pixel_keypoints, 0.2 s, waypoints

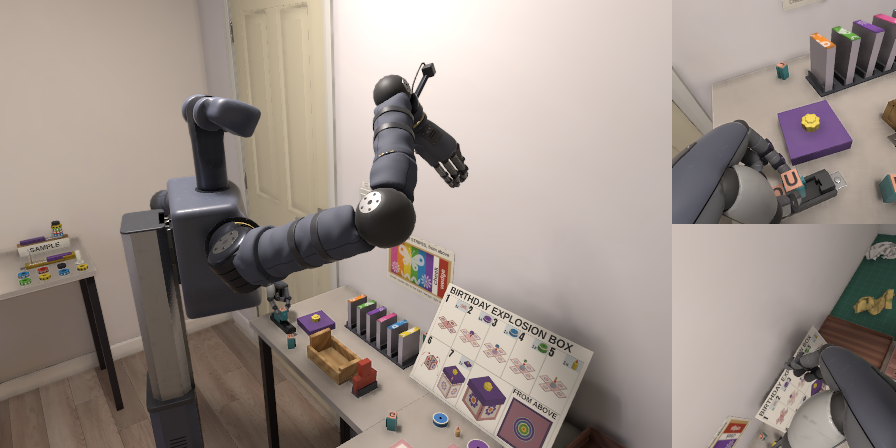R 237 -141 1070, 19 38 91, 78 51 -37, 96, tips 15 -12 123, 21 106 124, 4 106 125, -13 107 122, -28 104 102. L -186 297 1636, 23 97 -4, -82 17 -54, 8, tips 15 -31 124, 16 -63 125, 6 -45 63, -10 -43 56, -22 -42 51. Camera 919, -2 -93 -35

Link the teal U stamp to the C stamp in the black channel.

R603362500 L438578501444629503448627500t501484495i503517494m500500501r499500500l500500500
